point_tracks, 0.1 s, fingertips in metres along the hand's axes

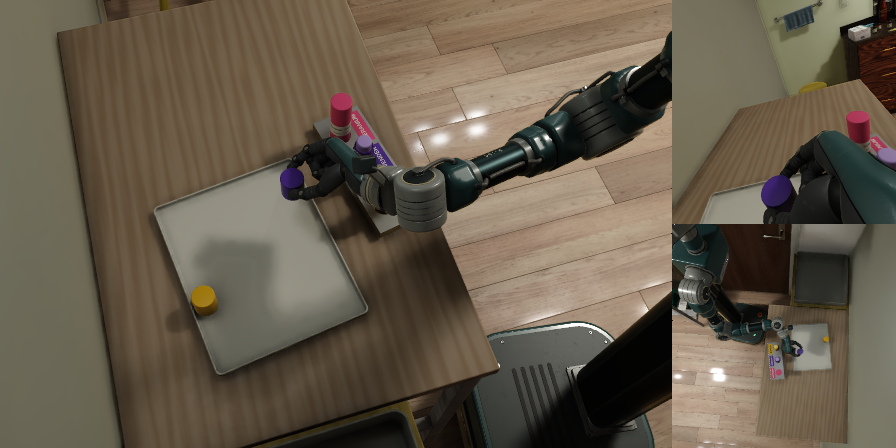R -63 -69 1093, -83 32 46, -9 -88 46, 19, tips 15 23 125, 15 70 125, 6 44 65, -10 41 58, -22 41 53. Camera 1896, 2 -46 -89
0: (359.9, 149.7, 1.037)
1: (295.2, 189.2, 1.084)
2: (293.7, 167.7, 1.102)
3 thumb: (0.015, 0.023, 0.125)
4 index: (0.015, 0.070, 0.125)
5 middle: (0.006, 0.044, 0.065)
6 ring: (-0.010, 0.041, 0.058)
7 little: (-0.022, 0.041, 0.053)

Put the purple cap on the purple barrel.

0: (388.0, 129.4, 1.044)
1: (321.8, 163.6, 1.096)
2: (321.2, 150.7, 1.107)
3 thumb: (0.016, 0.032, 0.123)
4 index: (0.016, 0.062, 0.124)
5 middle: (0.006, 0.045, 0.064)
6 ring: (-0.011, 0.042, 0.058)
7 little: (-0.021, 0.041, 0.053)
